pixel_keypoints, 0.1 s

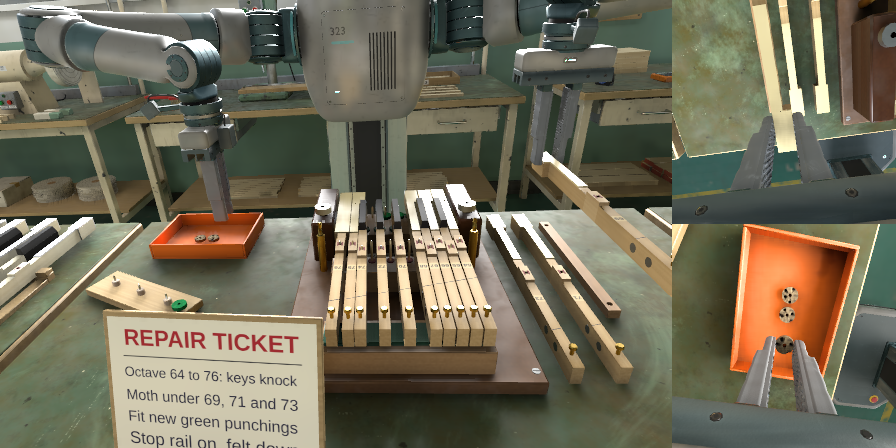R -211 -25 798, 7 89 45, 7 -46 89, 21. L 349 -112 704, 6 89 45, -100 2 9, 22. Camera 372, -7 -89 -45

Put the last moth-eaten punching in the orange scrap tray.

R378419525388514526393501519 L721285500703397498715397501
